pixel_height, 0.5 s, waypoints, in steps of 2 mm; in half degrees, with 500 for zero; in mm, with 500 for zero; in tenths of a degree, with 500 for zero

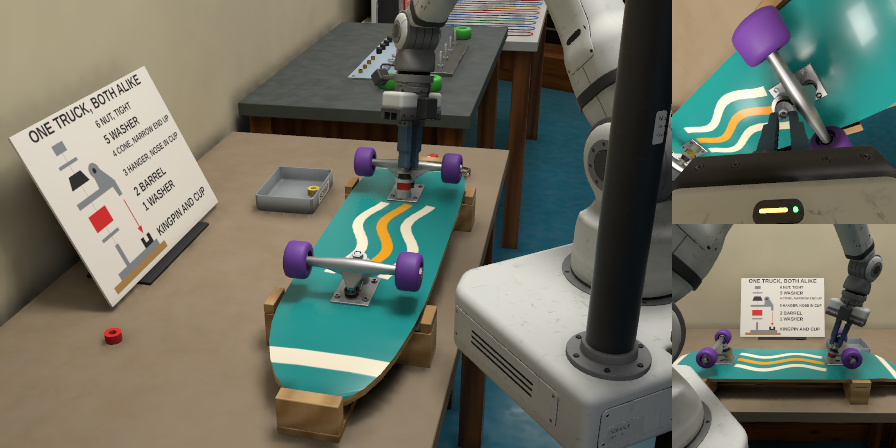R 114 528 1374, -7 97 -25, 70 23 67, 13. Base. Camera 1489, -1 43 90, 100 3 0

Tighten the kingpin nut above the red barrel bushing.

R405161480493587478497 B500500500
